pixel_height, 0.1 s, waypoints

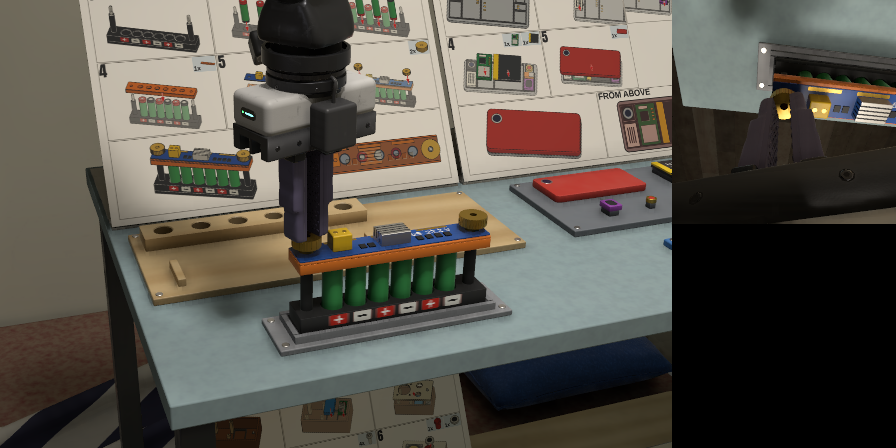R -21 330 734, 0 100 0, 77 0 64, 12. Base. Camera 438, 1 41 91, 100 -1 0

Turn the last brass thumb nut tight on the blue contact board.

R306228102500592500501 B500500500
